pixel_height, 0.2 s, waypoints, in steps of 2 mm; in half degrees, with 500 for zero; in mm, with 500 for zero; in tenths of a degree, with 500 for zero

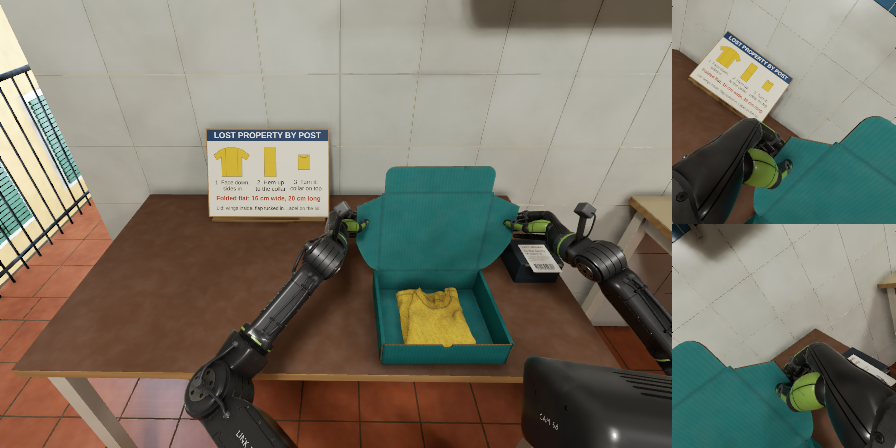R 420 537 726, -75 34 57, 60 -1 80, 0, tips 15 44 123, 20 56 125, 4 57 125, -13 58 122, -27 54 109. L 66 537 731, 77 34 54, 58 0 -82, 0, tips 15 -44 122, 22 -56 125, 4 -57 124, -12 -58 122, -28 -54 109. Base. Camera 1572, 0 60 80, 100 1 0

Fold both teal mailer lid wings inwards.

R506221517499498501500t506523489i500486494m500489494r501492497l500501500 L365221517500501499500t503478489i498515494m500508496r501507497l501500500 B500499500
